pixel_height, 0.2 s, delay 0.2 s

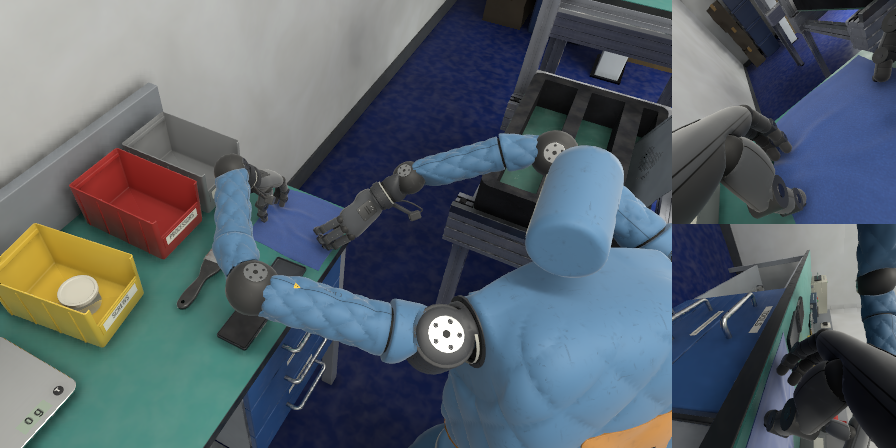R 24 960 855, -65 71 27, -48 -11 -87, 43, tips 16 17 124, 26 78 125, 6 75 124, -15 75 121. L -120 961 934, 0 100 1, -49 1 -87, 46, tips 17 -14 124, 26 -76 125, 6 -76 125, -15 -74 121. Camera 978, 3 73 68, 100 -3 0

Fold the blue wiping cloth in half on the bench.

R331233015499500500466t502525494i499484497m500492498r500494500 L271208014500500500461t502470493i499516497m500509498r500505499
